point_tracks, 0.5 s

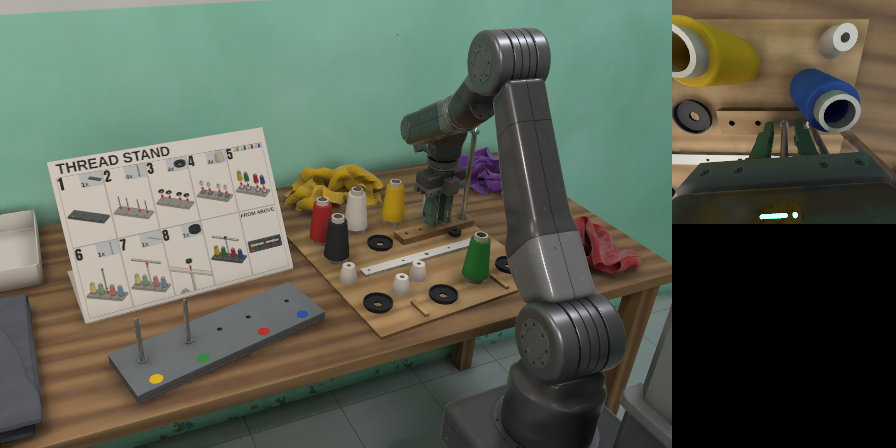R 229 -14 1515, -3 87 49, 83 -25 50, 29. Base. Camera 777, 3 -87 -50
0: (440.8, 169.1, 1.456)
1: (426.9, 219.4, 1.503)
2: (442.9, 214.1, 1.528)
base: (0.000, 0.000, 0.000)

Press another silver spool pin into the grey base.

0: (440.7, 168.8, 1.457)
1: (431.6, 217.5, 1.511)
2: (438.1, 215.4, 1.521)
